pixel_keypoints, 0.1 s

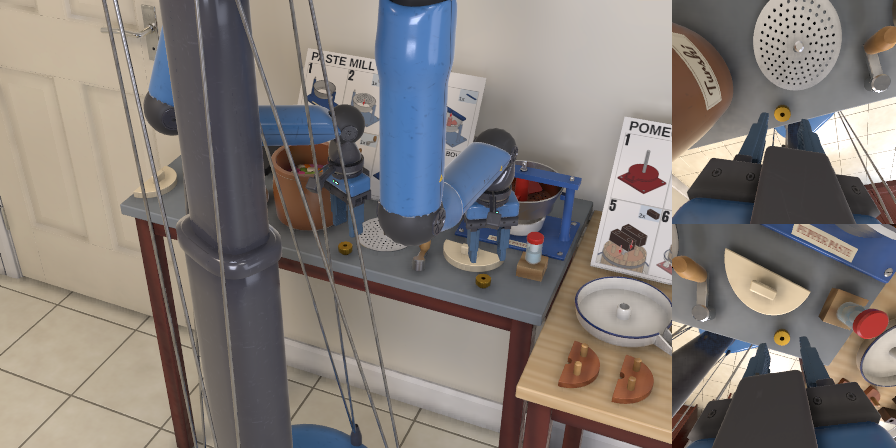R 285 54 1713, 3 83 56, 100 -7 5, 44. L 23 0 1814, 3 83 56, 59 44 -68, 43. Base. Camera 1087, -3 -83 -56

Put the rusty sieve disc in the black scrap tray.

R660421500641503501669502498 L523390494531479495517460493 B500500500
